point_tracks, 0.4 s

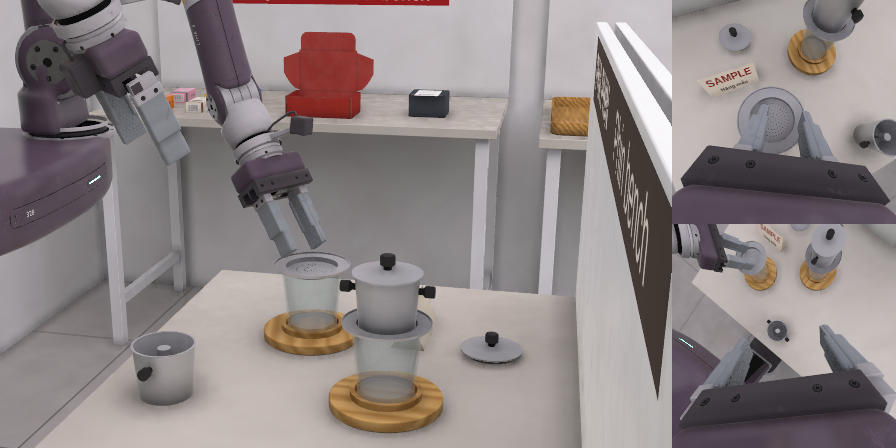R -197 -91 989, 33 78 53, 59 27 -76, 94. L -47 24 1258, 43 88 -19, -72 21 -66, 42. Base. Camera 521, 0 -96 -28
0: (97.9, 37.2, 0.926)
1: (127.7, 127.0, 1.033)
2: (174.5, 148.7, 0.946)
10: (263.6, 163.5, 1.282)
11: (282.8, 245.9, 1.238)
12: (317.1, 235.9, 1.279)
base: (0.000, 0.000, 0.000)

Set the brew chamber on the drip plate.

0: (96.8, 37.0, 0.925)
1: (126.8, 126.9, 1.032)
2: (173.5, 148.5, 0.946)
10: (225.2, 162.5, 1.231)
11: (213.2, 253.3, 1.177)
12: (285.5, 240.2, 1.224)
